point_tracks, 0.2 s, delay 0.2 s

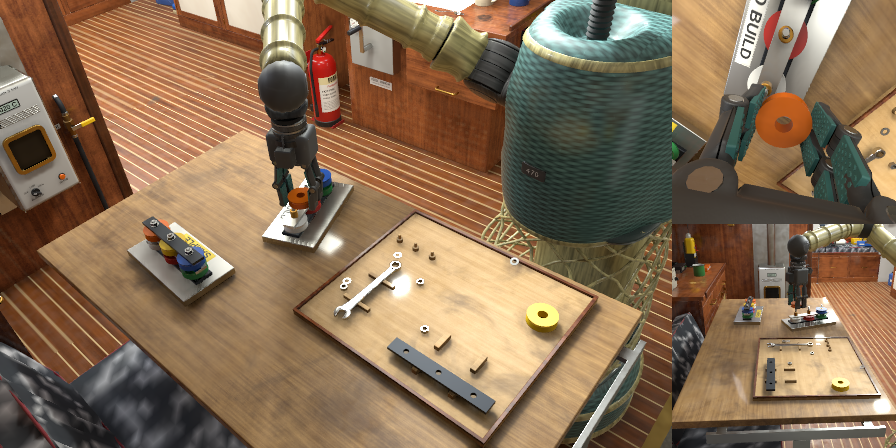R -69 -59 1142, 9 76 64, 95 13 -29, 48. Camera 1653, -9 -76 -64
0: (291.2, 140.9, 1.064)
1: (283.5, 191.0, 1.151)
2: (316.1, 195.0, 1.132)

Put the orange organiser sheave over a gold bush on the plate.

0: (281.0, 142.1, 1.086)
1: (275.1, 191.1, 1.173)
2: (304.2, 194.9, 1.155)
